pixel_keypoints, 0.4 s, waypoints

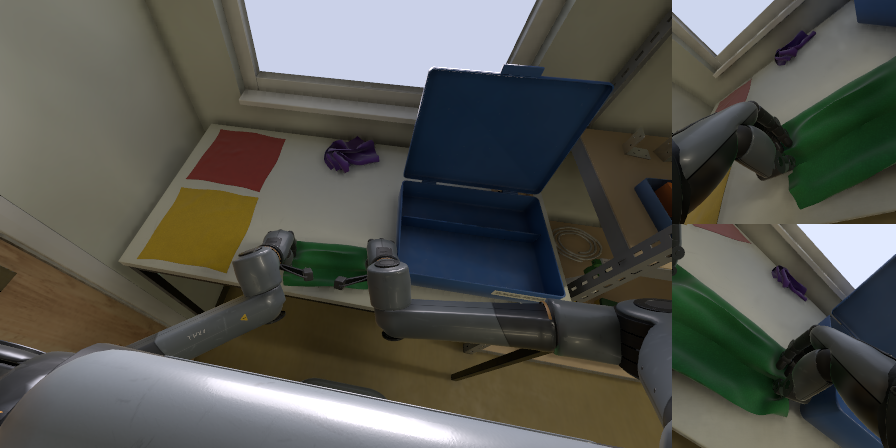R 95 107 722, 4 49 87, 11 -87 49, 12, tips 16 32 123, 25 62 124, 6 59 124, -14 60 121. L -119 88 736, 3 50 87, 0 87 -50, 12, tips 16 -31 123, 25 -60 124, 6 -59 125, -14 -58 121. Base. Head 10 56. Camera 1476, 0 -56 -83

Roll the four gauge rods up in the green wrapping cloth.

R540532504536568508537557500t501506500i500494500m500493500r500492500 L444518504452555507453545499t500493500i500507500m500508500r501508499 B500500500
